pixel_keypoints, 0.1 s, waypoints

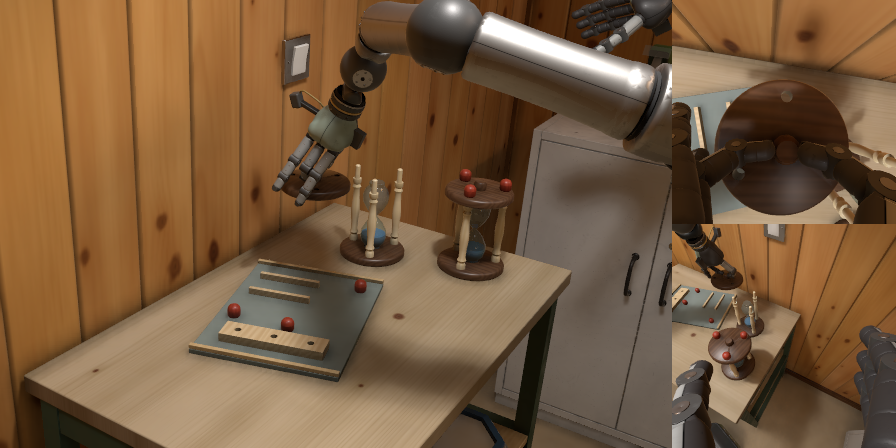R 478 -351 1569, -85 41 32, 7 -53 84, 126, tips 0 -75 145, 23 74 147, 0 74 147, -23 74 147. L -41 -87 1508, -37 71 60, 49 -40 78, 17, tips 0 20 129, 23 -86 142, 0 -15 131, -23 -78 145. Base. Camera 1558, 5 -91 -40

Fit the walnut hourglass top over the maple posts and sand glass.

R815172500761240500746200500 L523308522504383519496389527t500490494i500500500m500514492r500500500 B499500500
